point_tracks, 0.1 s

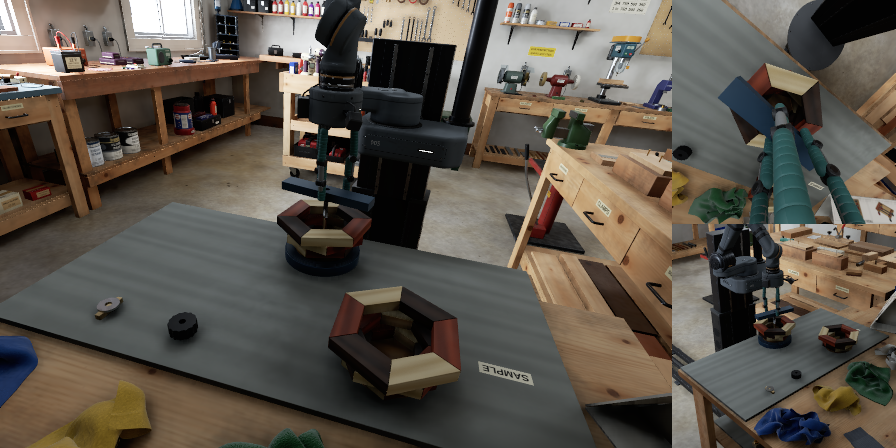R -14 -75 745, -8 88 47, 43 -39 81, 54. Base. Camera 459, 8 -88 -47
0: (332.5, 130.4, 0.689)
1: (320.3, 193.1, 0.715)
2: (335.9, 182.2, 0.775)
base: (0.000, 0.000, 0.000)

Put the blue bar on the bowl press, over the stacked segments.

0: (332.5, 132.2, 0.692)
1: (321.4, 193.9, 0.722)
2: (335.0, 184.3, 0.775)
